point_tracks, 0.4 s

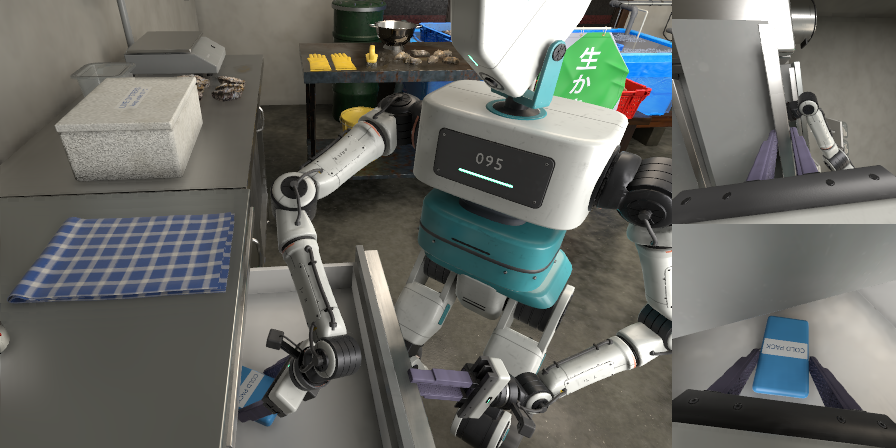R -153 331 848, -60 47 65, 41 -52 75, 90. L 138 287 790, -95 -18 -26, 29 -80 -52, 24. Camera 780, 2 -82 -57
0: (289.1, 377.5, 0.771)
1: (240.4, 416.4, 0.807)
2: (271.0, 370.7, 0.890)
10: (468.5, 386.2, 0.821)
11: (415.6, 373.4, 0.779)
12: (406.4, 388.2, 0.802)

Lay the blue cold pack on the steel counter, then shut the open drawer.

0: (289.1, 377.1, 0.770)
1: (241.2, 415.0, 0.808)
2: (270.4, 371.4, 0.887)
10: (468.1, 386.1, 0.823)
11: (412.8, 377.2, 0.787)
12: (408.6, 383.9, 0.797)
